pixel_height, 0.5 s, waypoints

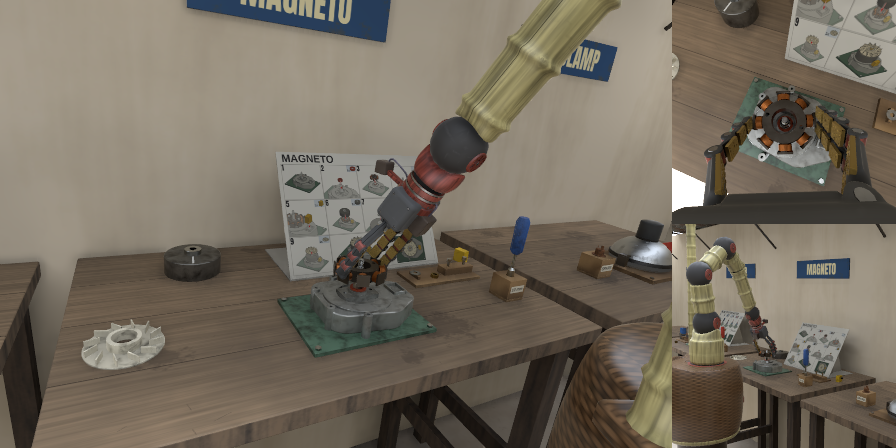R 78 291 699, -39 86 34, 66 0 75, 99. Base. Camera 405, 3 30 95, 100 -10 0

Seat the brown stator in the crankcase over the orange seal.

R361273094500500500487 B500500500
